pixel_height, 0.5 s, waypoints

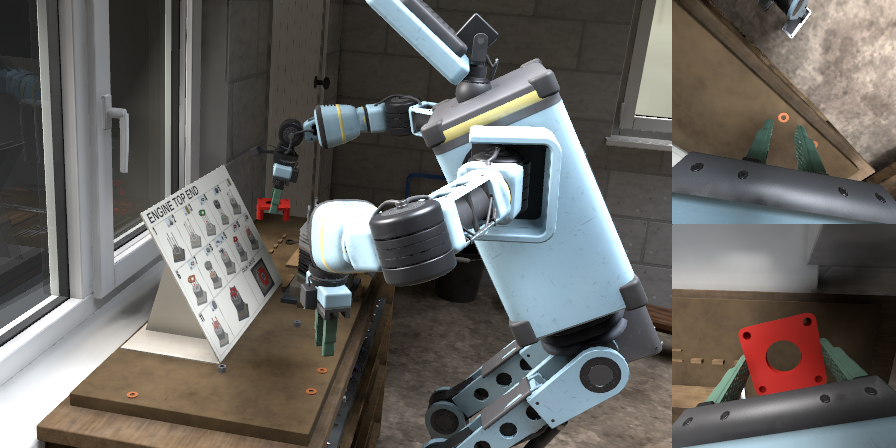R -134 563 1975, -18 98 -1, -7 0 100, 92. L 21 587 1180, 1 100 0, 33 0 -94, 30. Base. Camera 665, 2 29 96, 100 -7 0

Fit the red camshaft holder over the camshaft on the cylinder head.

R291179212500457500490 L324343078
